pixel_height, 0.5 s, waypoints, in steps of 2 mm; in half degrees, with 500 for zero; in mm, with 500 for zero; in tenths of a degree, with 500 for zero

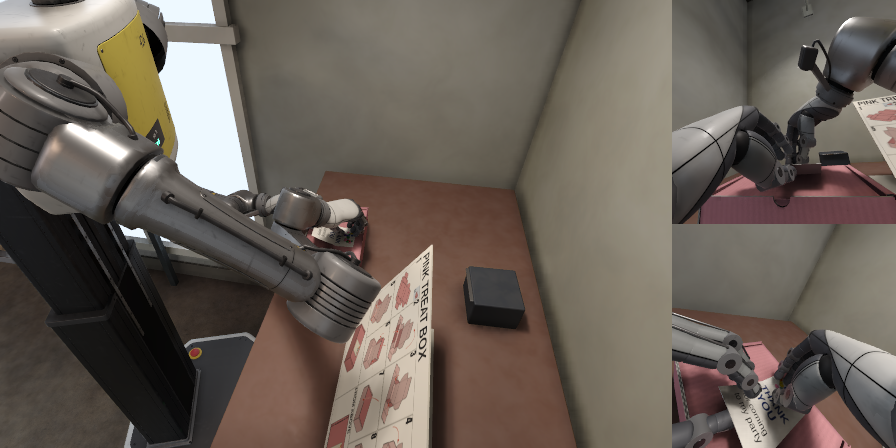R 18 675 768, 13 95 28, 88 -24 42, 13, tips 16 36 134, 25 64 136, 7 65 135, -11 65 131. L -59 658 783, 78 44 -43, -58 77 -26, 17, tips 16 -34 134, 25 -67 135, 7 -67 135, -11 -67 131. Base. Camera 1551, -1 65 76, 100 1 0

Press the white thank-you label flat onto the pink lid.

R346231433499500500519t497481503m500500500 L316219447500500500499t501499500i499500499m500500500r500500500
